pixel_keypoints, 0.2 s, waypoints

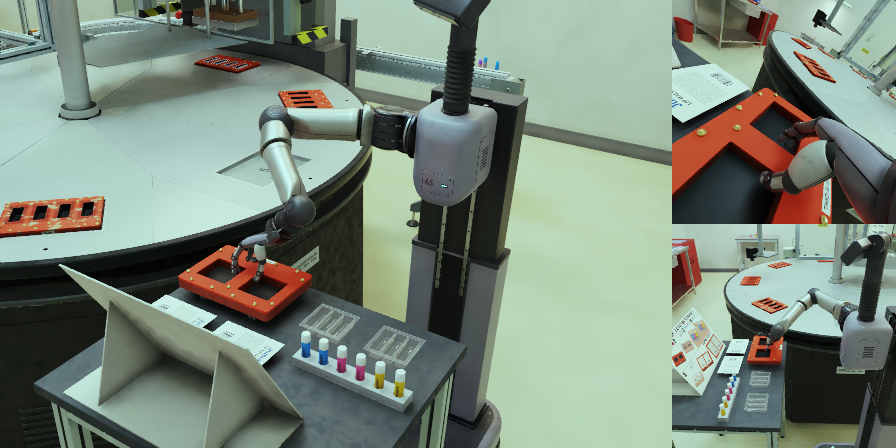R -204 115 1599, -21 96 18, -85 -27 46, 47, tips 13 13 105, 20 71 106, 5 73 105, -9 34 55. Base. Camera 1791, 3 -88 -47

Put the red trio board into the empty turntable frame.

R421503503424585502399570504t500493499i500502499m500501501r500500501 B500500500
